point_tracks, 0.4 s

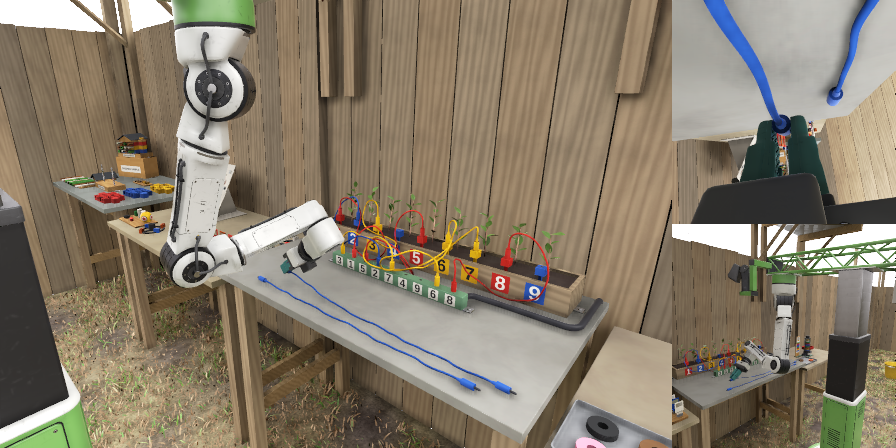R -144 128 1209, -53 43 73, -71 24 -66, 12. Base. Camera 538, -2 -95 -30
0: (306.1, 250.9, 1.122)
1: (291.1, 264.3, 1.220)
2: (282.7, 267.7, 1.199)
base: (0.000, 0.000, 0.000)

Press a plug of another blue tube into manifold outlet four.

0: (312.7, 213.3, 1.130)
1: (302.2, 232.7, 1.230)
2: (298.3, 236.7, 1.217)
